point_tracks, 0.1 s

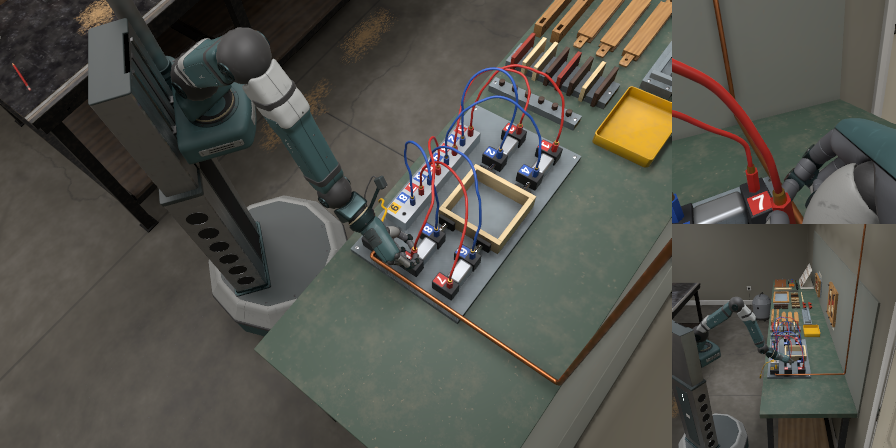R 184 67 1271, 81 24 53, 9 84 -53, 3, tips 17 33 108, 18 56 110, 7 45 63. Base. Camera 2100, -16 -47 -87
0: (374.9, 240.8, 1.207)
1: (415.2, 248.4, 1.277)
2: (416.8, 257.1, 1.265)
3: (0.017, 0.033, 0.108)
4: (0.018, 0.056, 0.110)
5: (0.007, 0.045, 0.063)
base: (0.000, 0.000, 0.000)

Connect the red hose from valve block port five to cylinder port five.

0: (374.5, 245.4, 1.225)
1: (415.6, 252.6, 1.291)
2: (416.7, 260.4, 1.281)
3: (0.018, 0.053, 0.093)
4: (0.024, 0.032, 0.091)
